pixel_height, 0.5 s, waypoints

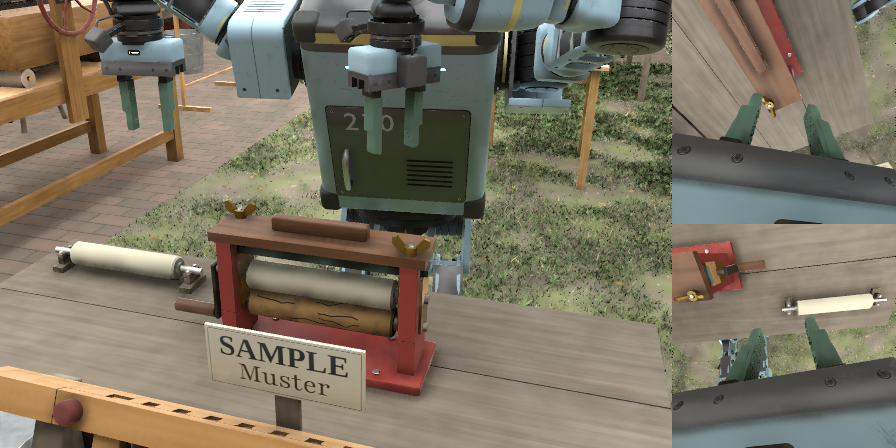R -283 258 1001, 0 100 0, -98 0 20, 47. L 71 249 855, 0 100 0, 85 0 53, 48. Base. Camera 581, -1 39 92, 100 1 0

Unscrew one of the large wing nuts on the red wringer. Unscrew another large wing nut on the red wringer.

R150121322500500500499 L407189283501388500498 B500500500
